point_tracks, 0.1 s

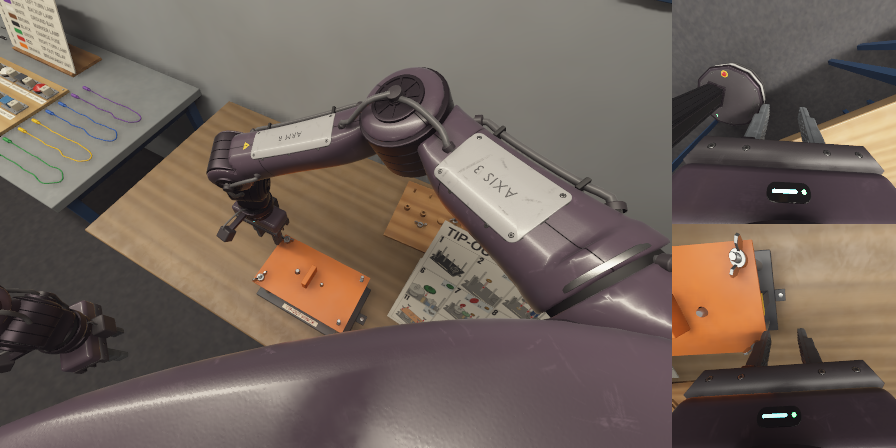R -162 28 725, 0 50 87, -88 -41 23, 38. L -450 247 611, 0 50 87, -48 -76 44, 41. Base. Head -10 60. Camera 1615, 0 -50 -87
0: (257.5, 207.8, 0.621)
1: (278.5, 239.4, 0.718)
2: (258.9, 229.6, 0.731)
10: (71.7, 332.6, 0.507)
11: (114.4, 329.1, 0.624)
12: (119.0, 357.1, 0.598)
base: (0.000, 0.000, 0.000)
head: (-0.174, 1.047)

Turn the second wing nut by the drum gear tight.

0: (264.9, 198.8, 0.632)
1: (284.9, 230.5, 0.730)
2: (264.9, 221.8, 0.742)
10: (71.9, 332.7, 0.507)
11: (114.5, 329.2, 0.624)
12: (119.2, 357.2, 0.597)
